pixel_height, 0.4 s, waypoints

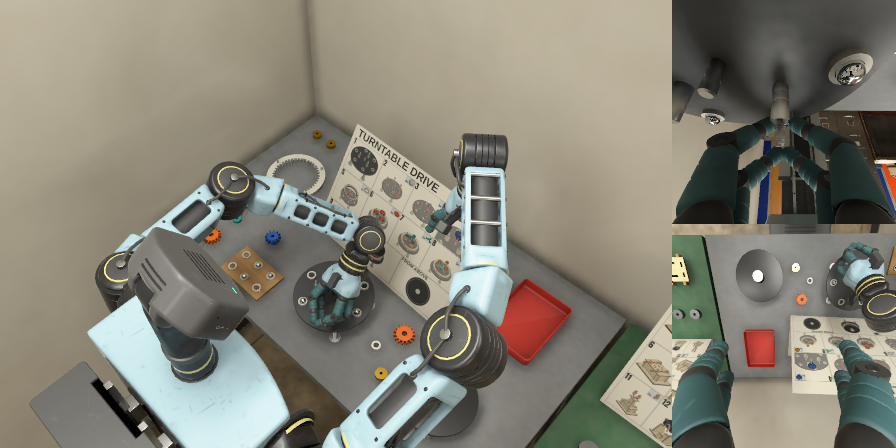R 198 931 679, 0 100 0, -71 0 70, 112, tips 19 -66 131, 19 66 131, -19 66 131, -19 -66 131. L -79 1226 691, -48 73 -49, 71 0 -70, 10, tips 18 12 131, 19 -13 131, -19 -7 131, -19 6 131. Base. Camera 1310, -3 79 61, 100 4 0

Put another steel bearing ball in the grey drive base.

R464240379 L321318083500500500503t500502500i500498500m500498500r500502500 B500500500
